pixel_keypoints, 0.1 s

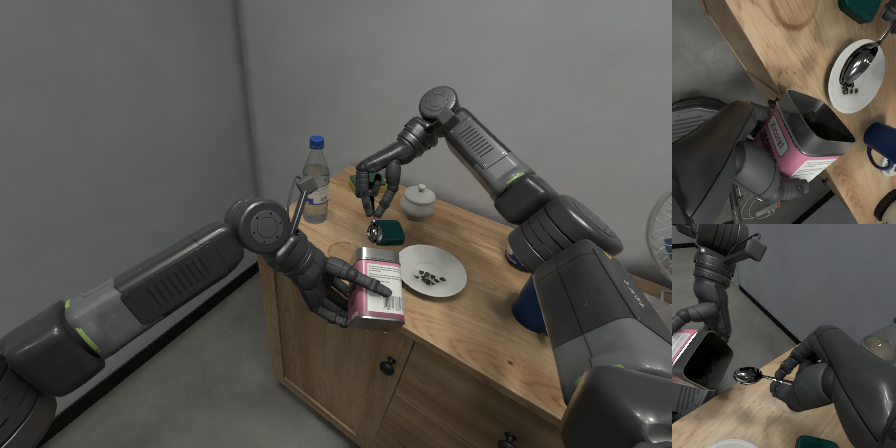R 70 -27 602, -11 98 19, -99 -11 -4, 0, tips 17 35 124, 17 53 125, 6 44 69, -10 41 61, -21 40 55. L 60 119 497, 90 43 -3, 18 -45 -87, 67, tips 18 -7 125, 20 -89 125, 3 -88 125, -13 -88 122, -28 -85 109. Camera 499, 6 -77 -63

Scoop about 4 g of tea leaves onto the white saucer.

R539383506536478498526477498t501505500i500495499m500500501r500500500l500500500 L469562499544602513530617487t500451486i500529496m501517497r500506500l500502501
